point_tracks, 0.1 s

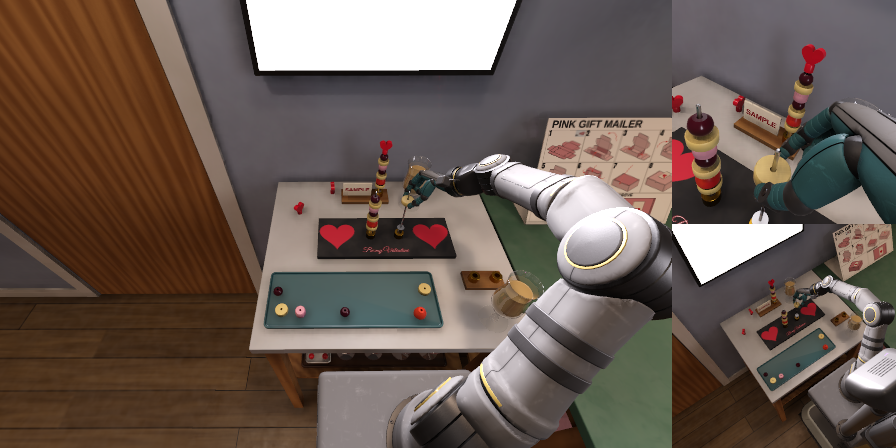R 182 -63 752, -54 60 59, -13 -75 65, 15, tips 13 19 105, 13 57 106, 6 37 56. Base. Head -1 50. Camera 695, 0 -65 -76
0: (444.2, 163.0, 0.681)
1: (410.1, 202.8, 0.741)
2: (406.1, 193.0, 0.763)
3: (0.013, 0.019, 0.105)
4: (0.013, 0.057, 0.106)
5: (0.006, 0.037, 0.056)
base: (0.000, 0.000, 0.000)
head: (-0.012, 0.865)

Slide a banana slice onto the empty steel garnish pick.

0: (438.4, 179.8, 0.719)
1: (405.6, 214.2, 0.783)
2: (403.5, 208.6, 0.796)
3: (0.013, 0.026, 0.104)
4: (0.014, 0.051, 0.105)
5: (0.006, 0.036, 0.057)
base: (0.000, 0.000, -0.001)
